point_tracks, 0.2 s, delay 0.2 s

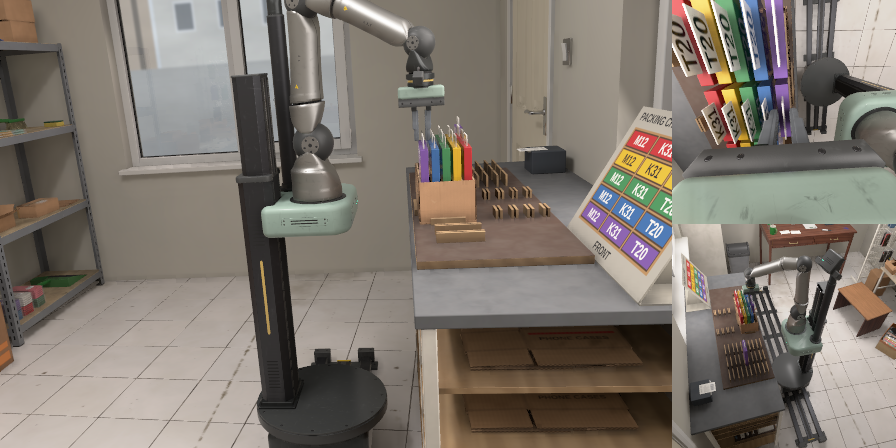R 215 -221 1490, 7 96 25, -99 4 12, 16. Base. Camera 1251, -7 -96 -25
0: (419.6, 85.5, 1.459)
1: (428.3, 134.2, 1.488)
2: (413.9, 135.0, 1.492)
base: (0.000, 0.000, 0.000)

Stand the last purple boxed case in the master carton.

0: (420.2, 65.1, 1.458)
1: (429.1, 114.2, 1.487)
2: (414.7, 115.1, 1.491)
